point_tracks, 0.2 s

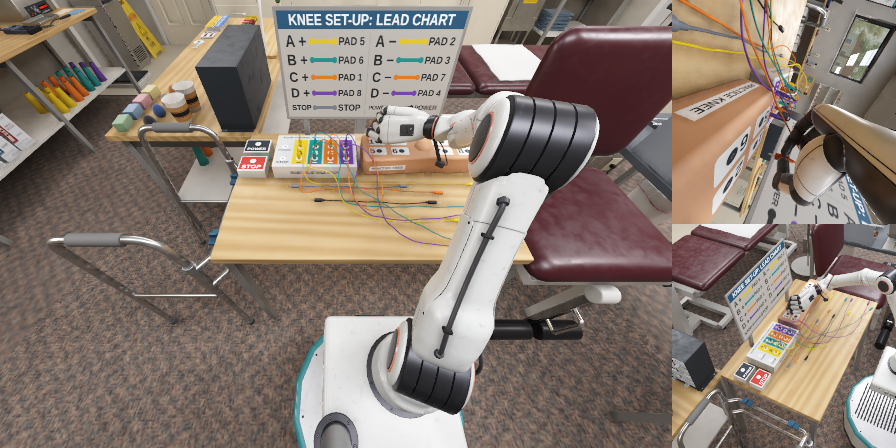R 155 -347 848, -25 -54 80, -97 21 -15, 0, tips 25 54 155, 26 79 157, 9 64 88, -15 61 78, -32 60 71. Base. Head 0 54. Camera 625, 0 -58 -81
0: (394.2, 132.7, 0.752)
1: (381.8, 123.9, 0.850)
2: (376.5, 124.8, 0.847)
3: (0.025, 0.054, 0.155)
4: (0.026, 0.079, 0.157)
5: (0.009, 0.064, 0.088)
6: (-0.015, 0.061, 0.078)
7: (-0.032, 0.060, 0.071)
base: (0.000, 0.000, 0.000)
head: (0.001, 0.951)

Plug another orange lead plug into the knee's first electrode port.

0: (394.2, 133.3, 0.754)
1: (381.6, 124.8, 0.852)
2: (376.3, 125.6, 0.849)
3: (0.026, 0.063, 0.150)
4: (0.027, 0.070, 0.152)
5: (0.009, 0.065, 0.088)
6: (-0.015, 0.061, 0.079)
7: (-0.031, 0.060, 0.072)
